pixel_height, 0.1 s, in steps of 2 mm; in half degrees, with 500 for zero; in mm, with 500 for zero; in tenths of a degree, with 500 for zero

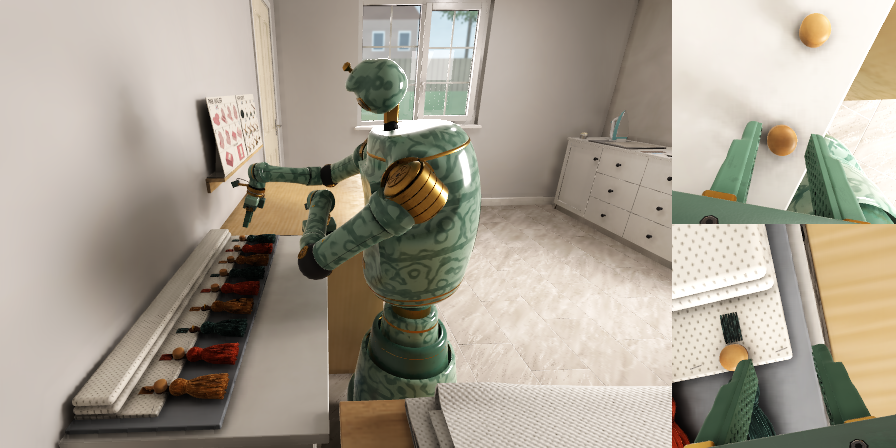R -358 490 1247, -34 94 -1, -3 0 100, 43. L -71 537 1107, -9 94 32, 96 -1 29, 34. Base. Camera 1350, 0 37 93, 100 1 0

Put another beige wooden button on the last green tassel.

R246221430500500500500 L317250400500500500500 B500500500
